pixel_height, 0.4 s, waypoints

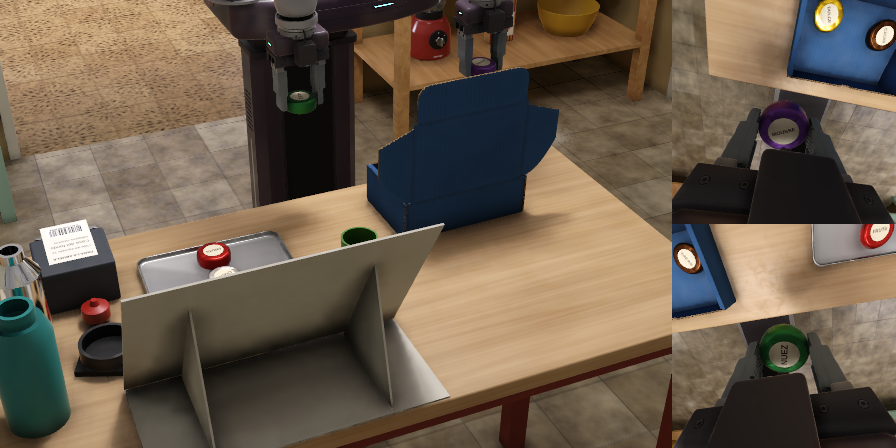R -76 744 1567, 0 100 0, -92 0 -39, 55. L 252 748 1704, 0 100 -1, -92 0 -38, 55. Base. Camera 963, -1 54 84, 100 2 0

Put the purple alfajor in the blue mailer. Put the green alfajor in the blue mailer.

R372118175500499500498 L461100172500500500498 B500500500
